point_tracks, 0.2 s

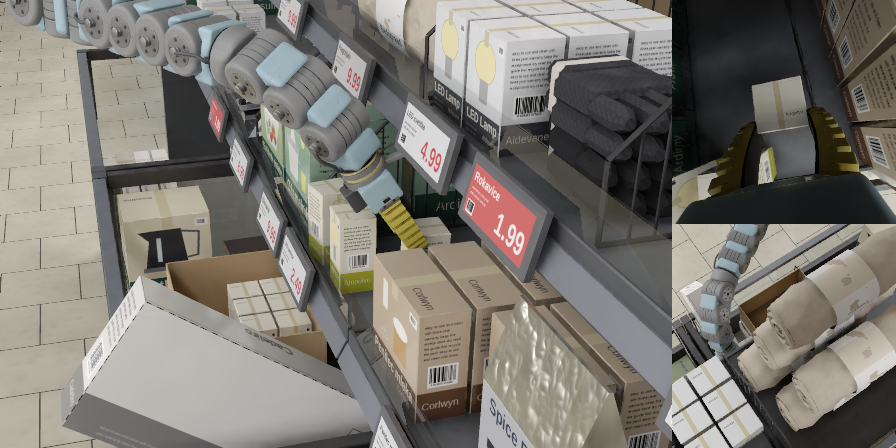R 112 18 1448, 51 70 50, 29 41 -87, 60. Base. Camera 1863, 0 -90 -43
0: (369.7, 178.0, 1.388)
1: (399.4, 224.3, 1.483)
2: (417.9, 246.3, 1.414)
base: (0.000, 0.000, 0.000)

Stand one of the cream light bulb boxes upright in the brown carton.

0: (369.1, 177.5, 1.387)
1: (399.5, 224.1, 1.480)
2: (417.3, 245.3, 1.414)
